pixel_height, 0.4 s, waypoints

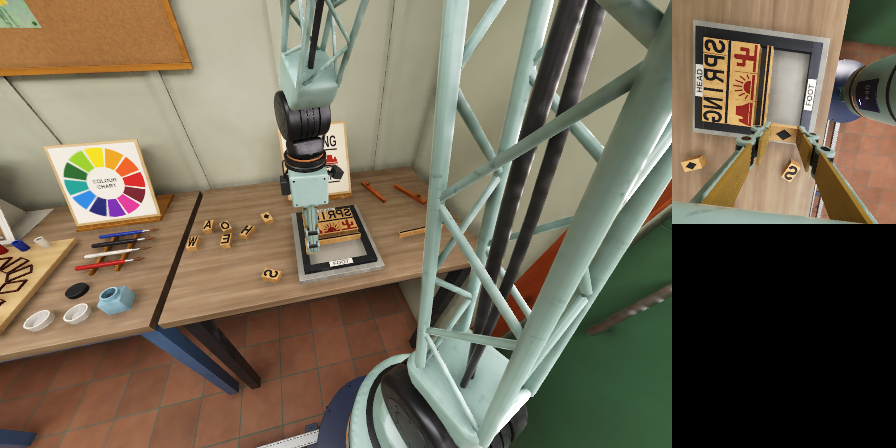R -71 478 452, -2 100 0, 21 0 -98, 49. Base. Head -29 43. Camera 584, 0 68 73, 100 0 0

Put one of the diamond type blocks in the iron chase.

R314241090500499498490 B500500500 E501500
